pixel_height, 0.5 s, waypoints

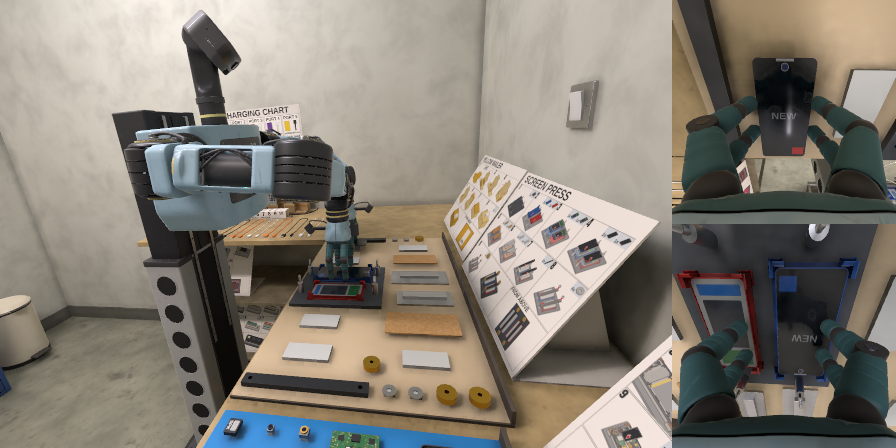R -16 358 759, -1 100 -6, 19 6 98, 75, tips 19 -45 131, 19 46 131, -19 45 131, -19 -45 131. L 11 369 993, 0 100 0, -20 0 -98, 54, tips 19 35 131, 19 -35 131, -19 -35 131, -19 35 131. Base. Camera 410, -3 29 96, 100 9 0

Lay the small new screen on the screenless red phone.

R341270046497500500501t500500500i500501500m500501500r500499500 L347236054500500500483t500493499i500511499m500512499r500489499
